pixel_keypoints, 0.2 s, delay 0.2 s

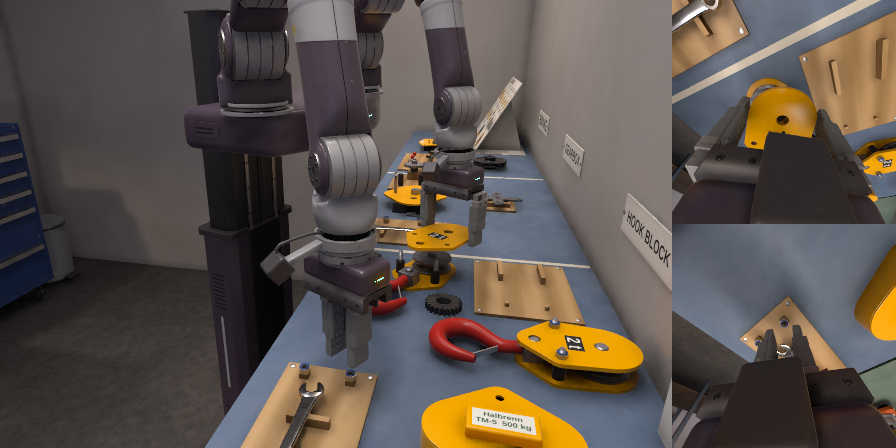R 13 150 592, 2 94 34, 71 22 -67, 25. L 210 14 900, 3 94 34, 66 23 -71, 93. Base. Camera 1301, -2 -94 -34

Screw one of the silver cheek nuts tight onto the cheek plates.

R509547500 L599426516614526536580514496 B500500500
